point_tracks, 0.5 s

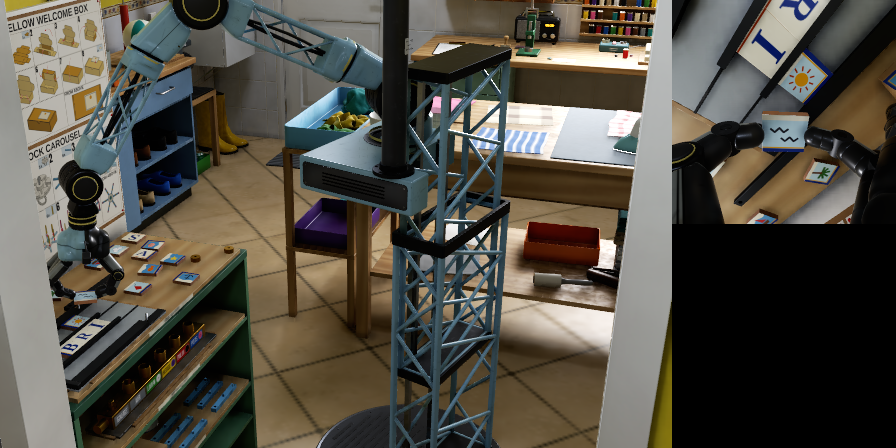R -572 164 1947, -7 92 38, -96 4 -29, 41, tips 0 -33 158, 30 115 165, 0 32 160, -30 113 165. Base. Camera 978, -1 -92 -40
0: (82.7, 247.1, 1.902)
1: (98.7, 294.0, 1.956)
2: (70.8, 295.8, 1.939)
3: (0.000, -0.033, 0.158)
4: (0.030, 0.115, 0.165)
5: (0.000, 0.032, 0.160)
6: (-0.030, 0.113, 0.165)
base: (0.000, 0.000, 0.000)

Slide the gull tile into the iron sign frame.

0: (95.1, 241.5, 1.933)
1: (105.3, 286.3, 1.993)
2: (91.9, 293.5, 1.954)
3: (0.000, -0.031, 0.157)
4: (0.030, 0.114, 0.165)
5: (0.000, 0.029, 0.160)
